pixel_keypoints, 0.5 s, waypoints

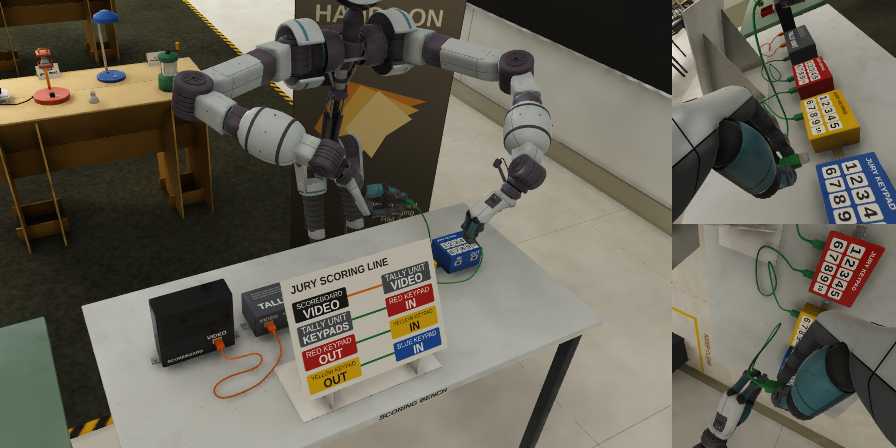R 186 -67 1749, 98 -1 21, -9 89 45, 0, tips 23 45 153, 25 73 155, 9 56 79. L 418 32 1874, -16 71 69, 78 -34 53, 8, tips 21 -42 153, 30 -72 155, 6 -70 154. Base. Camera 1268, 6 -81 -58

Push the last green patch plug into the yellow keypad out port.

R526487519568486505567493508t502508497i501490497m500500501 L642515526632553523628557526t502477491i499518493m500507497 B500500500
